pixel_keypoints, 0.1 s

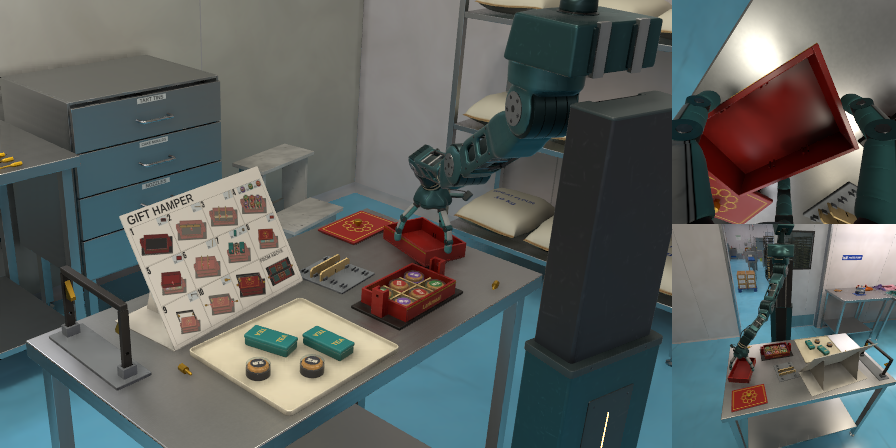R 248 35 2181, -3 92 38, -50 32 -81, 148, tips 0 -87 150, 68 39 152, -72 42 151. Base. Camera 936, 4 -92 -40

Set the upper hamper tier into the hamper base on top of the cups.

R595455500603504498580533502t500505503i489494504m514492505
